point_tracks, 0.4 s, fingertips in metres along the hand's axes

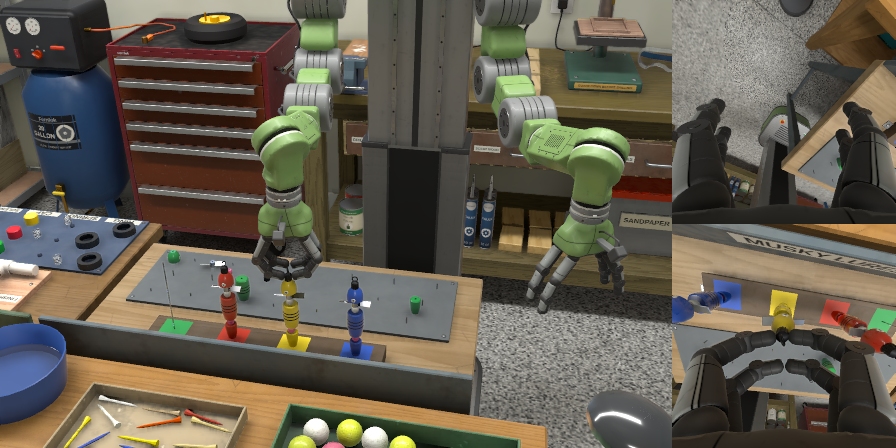R -84 90 1261, 2 87 50, -100 -1 5, 11, tips 18 -15 131, 18 12 131, -18 9 131, -18 -8 131. L 410 116 1203, 3 87 50, -95 18 -26, 126, tips 18 74 147, 18 -74 147, -18 -74 147, -18 74 147. Base. Camera 871, -2 -87 -50
0: (284.3, 214.7, 1.201)
1: (296.6, 273.0, 1.260)
2: (279.6, 272.9, 1.261)
3 thumb: (0.018, -0.015, 0.131)
4 index: (0.018, 0.012, 0.131)
5 middle: (-0.018, 0.009, 0.131)
6 ring: (-0.018, -0.008, 0.131)
10: (584.6, 230.5, 1.143)
11: (536.9, 299.7, 1.184)
12: (610.4, 282.2, 1.222)
13 thumb: (0.018, 0.074, 0.147)
14 index: (0.018, -0.074, 0.147)
15 middle: (-0.018, -0.074, 0.147)
16 ring: (-0.018, 0.074, 0.147)
base: (0.000, 0.000, 0.000)

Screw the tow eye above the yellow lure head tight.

0: (286.7, 214.6, 1.200)
1: (295.8, 273.5, 1.258)
2: (285.2, 272.0, 1.263)
3 thumb: (0.018, -0.002, 0.124)
4 index: (0.018, -0.006, 0.120)
5 middle: (-0.018, -0.008, 0.120)
6 ring: (-0.018, 0.008, 0.120)
10: (584.6, 230.6, 1.143)
11: (537.0, 299.7, 1.184)
12: (610.4, 282.2, 1.221)
